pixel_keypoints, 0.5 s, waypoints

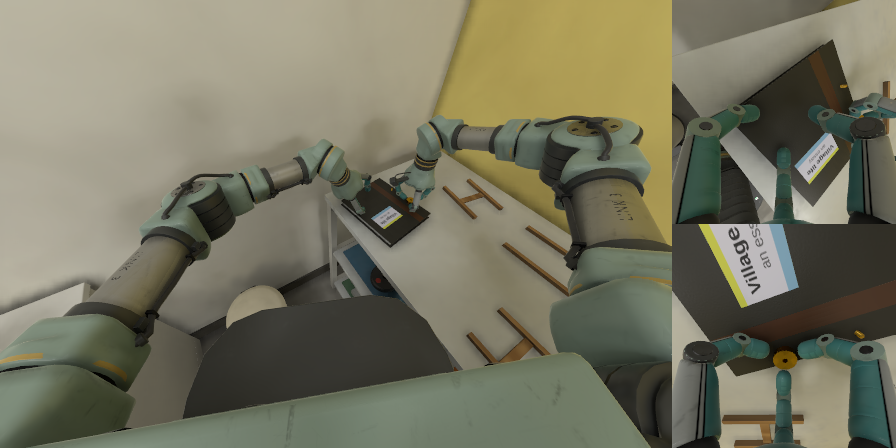R 248 -73 745, 0 63 78, 17 -77 62, 36, tips 0 -26 132, 22 13 132, -23 13 132. L 74 -85 728, 41 27 87, 66 -75 -8, 63, tips 0 40 146, 35 -20 147, -34 -20 146. Base. Head -8 51. Camera 1341, 0 -63 -78

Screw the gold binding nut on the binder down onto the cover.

R582423507572473512572459501t500506500i495497500m505497500 L508439507531446506512478505t500500501i501496501m493491502 B500500500
